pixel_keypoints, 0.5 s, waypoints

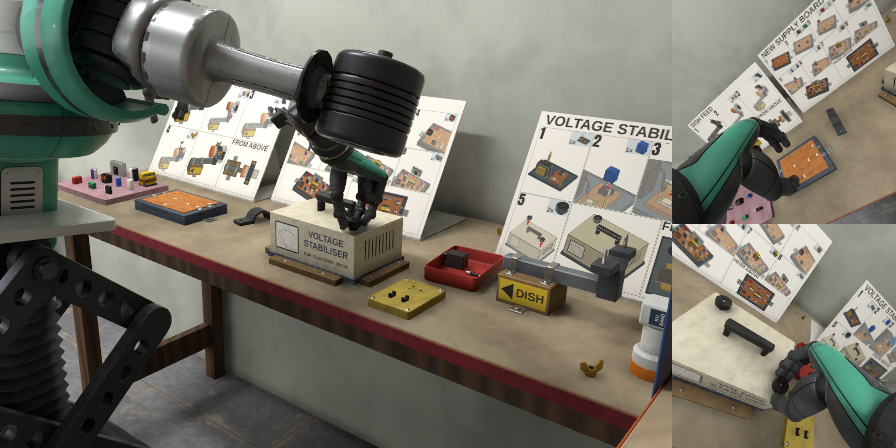R 29 -9 1168, -2 95 32, 73 -21 65, 24, tips 15 26 124, 25 65 125, 6 65 125, -10 42 56, -22 41 51. L -346 -223 1408, -1 95 31, -64 23 -73, 43, tips 15 -18 124, 24 -76 126, 6 -76 125, -10 -40 66, -22 -39 60. Base. Camera 1192, 1 -95 -32

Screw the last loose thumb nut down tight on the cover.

R518389499518501490515486508t500497500i500505500m500505500r500499508l501498505 L327247500319338501342334498t500499500i500500500m501501500r500500500l500500499 B500500500
